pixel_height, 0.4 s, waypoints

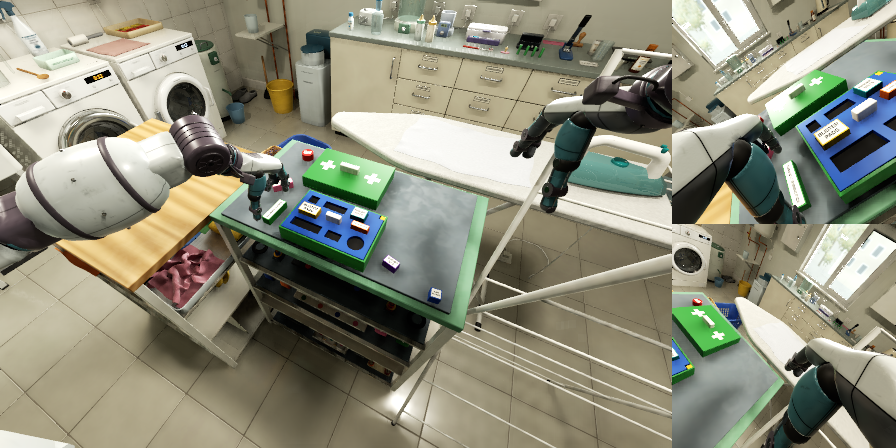R 348 297 367, 0 100 0, 14 0 99, 119, tips 21 -14 152, 30 130 154, 6 130 155. L -172 501 508, 0 100 -1, -48 -1 -88, 68, tips 21 3 153, 21 -118 155, 8 -54 93. Camera 574, 0 77 64, 100 0 0

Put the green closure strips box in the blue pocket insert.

R534172277 L271200066500500500499t500499500i500500500m500500499
